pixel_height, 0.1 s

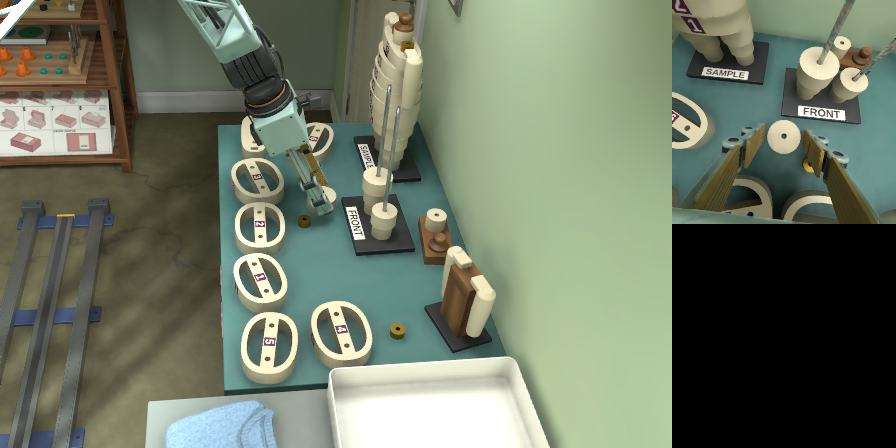R 29 969 1192, 42 91 6, 14 0 -99, 73. Base. Camera 1010, 4 66 75, 100 -7 0

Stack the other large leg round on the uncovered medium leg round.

R318193034500500500500 B500500500
